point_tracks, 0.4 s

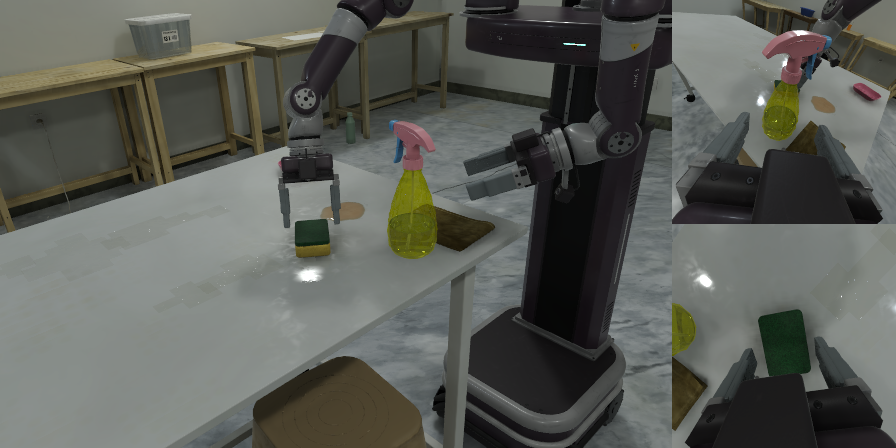R -47 -9 1039, 7 99 12, -100 8 -3, 84. L 234 -78 921, -90 29 33, 17 -46 87, 94. Camera 506, -5 -89 -45
0: (305.7, 155.5, 1.024)
1: (337.7, 216.4, 1.040)
2: (283.6, 220.6, 1.037)
10: (545.2, 153.4, 0.881)
11: (471.1, 164.6, 0.970)
12: (474.5, 190.8, 0.871)

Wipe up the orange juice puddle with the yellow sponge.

0: (307.3, 165.4, 1.027)
1: (338.8, 226.2, 1.042)
2: (284.8, 230.1, 1.039)
10: (545.5, 153.3, 0.881)
11: (471.4, 164.4, 0.971)
12: (474.8, 190.6, 0.871)
